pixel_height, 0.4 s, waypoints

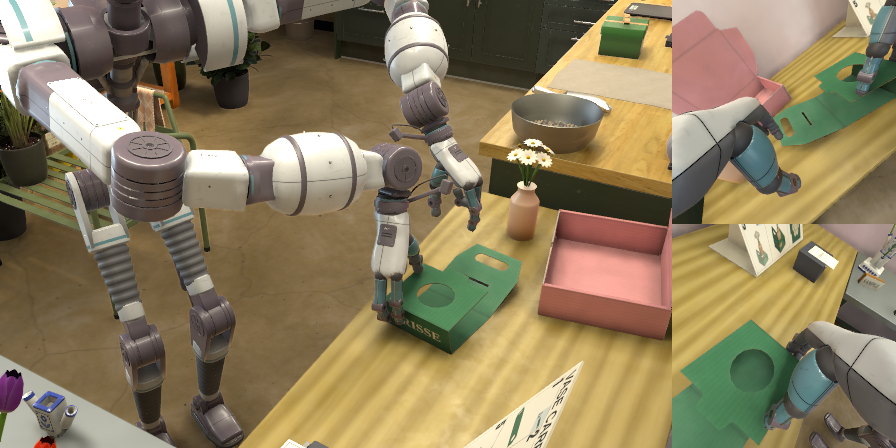R 122 843 1110, 25 94 22, -41 31 -85, 106, tips 21 -5 153, 30 120 155, 6 121 154. L 246 815 1340, -2 100 -3, -73 0 68, 47, tips 23 -13 153, 21 -105 154, 9 -54 92. Base. Camera 918, -1 53 85, 100 2 0

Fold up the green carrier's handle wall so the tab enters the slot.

R405290074500500500499t500500500i500500500m500500500 L454215102500500500500t498501500i500501500m500500500 B500500500
